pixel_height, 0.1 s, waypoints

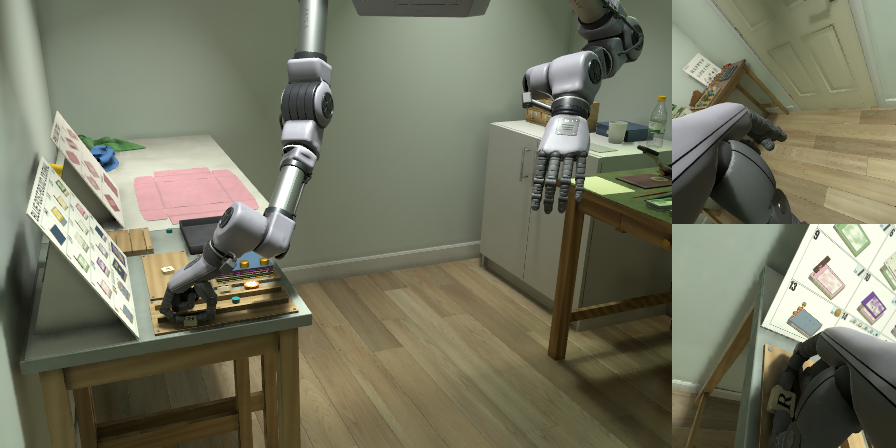R -280 596 1110, -1 100 0, -100 -1 4, 10, tips 14 28 108, 22 62 109, 5 44 67, -11 40 59, -27 37 54. L 368 329 1077, 0 100 0, 42 0 91, 96, tips 15 12 123, 26 -105 124, 5 -106 125, -16 -106 122, -40 -102 103. Base. Camera 595, 0 33 94, 100 0 0

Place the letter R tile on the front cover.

R189322000500500500490t501505498i499495498m500500497r500501497l500501498 L547194266 B500500500
